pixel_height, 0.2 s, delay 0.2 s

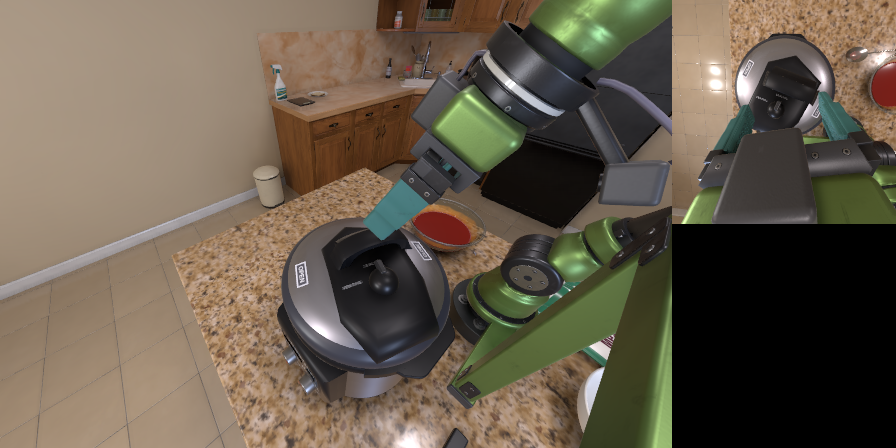R 75 152 207, -35 90 26, 61 0 80, 94. Camera 553, 0 68 74, 100 0 0

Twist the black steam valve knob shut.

done
